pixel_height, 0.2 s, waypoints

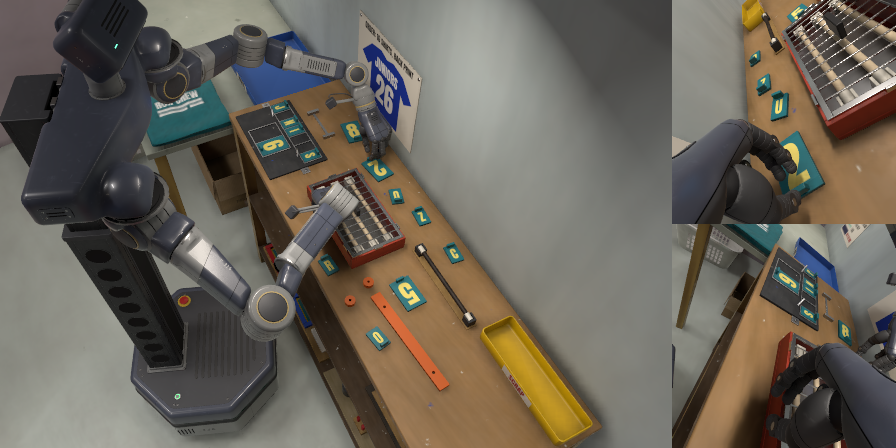R -33 1154 876, 1 100 0, -24 0 97, 17, tips 16 31 124, 24 63 126, 6 63 126, -10 40 66, -21 39 59. L 105 1199 1166, -1 100 1, -55 -1 83, 16, tips 15 -31 124, 24 -62 126, 7 -62 125, -10 -40 66, -21 -39 60. Base. Camera 1243, 0 80 60, 100 0 0

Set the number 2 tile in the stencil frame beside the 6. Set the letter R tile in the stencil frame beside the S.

R323241073500470501501t500500500i500500500m500500500r500500499l500500500 L370151045500500500501t500500500m500501500r500500500l500500500 B500500500
